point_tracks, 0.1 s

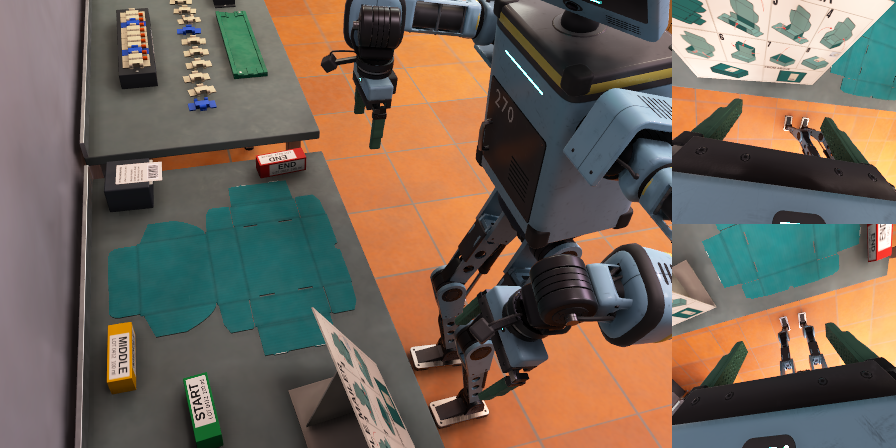R 62 -200 1169, -6 71 70, -22 -70 68, 110. L 213 200 886, -34 56 75, -18 -83 54, 110. Base. Camera 1876, 6 -70 -71
0: (372.5, 70.6, 1.085)
1: (374.8, 143.3, 1.125)
2: (357.9, 105.8, 1.214)
10: (520.7, 320.0, 0.796)
11: (462.1, 315.5, 0.921)
12: (488.3, 396.3, 0.852)
base: (0.000, 0.000, 0.000)

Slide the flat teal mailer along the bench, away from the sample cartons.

0: (372.4, 70.6, 1.085)
1: (374.7, 143.3, 1.125)
2: (357.8, 105.8, 1.214)
10: (494.6, 322.6, 0.833)
11: (440.5, 313.0, 0.958)
12: (455.6, 391.9, 0.890)
